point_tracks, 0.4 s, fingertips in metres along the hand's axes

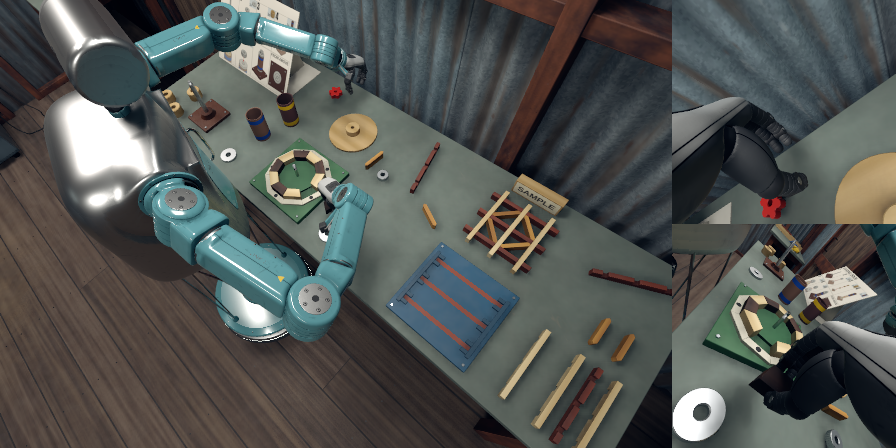R -14 -60 1025, 5 34 94, -49 -81 32, 23, tips 14 27 124, 21 64 125, 4 65 125. L 66 -463 1198, 12 46 88, -61 74 -30, 40, tips 15 -19 124, 21 -74 125, 4 -74 125. Base. Camera 967, -12 -45 -88
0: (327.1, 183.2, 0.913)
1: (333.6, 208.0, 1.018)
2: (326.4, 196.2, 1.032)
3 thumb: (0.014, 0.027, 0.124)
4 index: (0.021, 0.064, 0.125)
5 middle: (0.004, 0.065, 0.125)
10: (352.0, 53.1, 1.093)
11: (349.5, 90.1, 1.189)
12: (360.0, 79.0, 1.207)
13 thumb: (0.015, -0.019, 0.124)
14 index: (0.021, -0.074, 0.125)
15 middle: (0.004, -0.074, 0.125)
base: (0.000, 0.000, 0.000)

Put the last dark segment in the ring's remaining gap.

0: (327.5, 183.6, 0.912)
1: (332.6, 206.3, 1.020)
2: (327.9, 198.5, 1.029)
3 thumb: (0.016, 0.044, 0.119)
4 index: (0.020, 0.053, 0.122)
5 middle: (0.004, 0.058, 0.123)
10: (352.3, 53.2, 1.092)
11: (349.7, 90.3, 1.189)
12: (360.2, 79.1, 1.207)
14 index: (0.020, -0.073, 0.125)
15 middle: (0.004, -0.074, 0.126)
base: (-0.018, 0.068, 0.000)
